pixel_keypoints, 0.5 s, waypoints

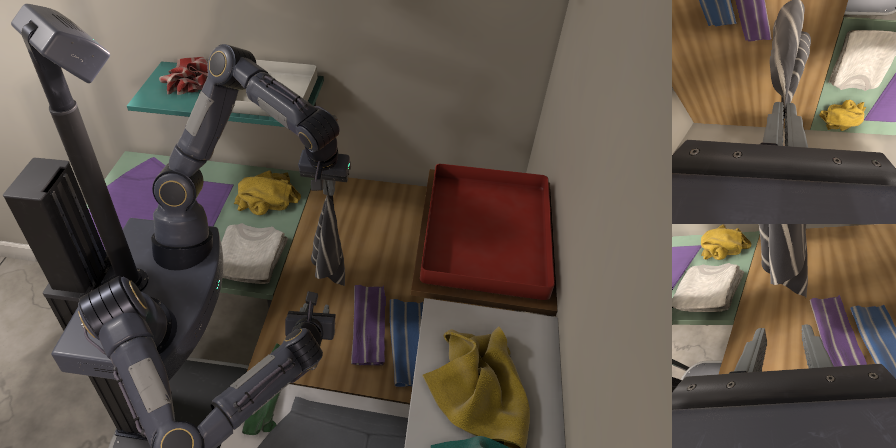R -49 210 1532, 10 -25 96, 99 5 -9, 41. L -17 -84 1509, 9 51 86, -97 -14 18, 3. Base. Camera 2154, -2 -71 -70

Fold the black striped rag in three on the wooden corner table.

R475660498468628497492629498 L476408498486447499496453493 B500500500
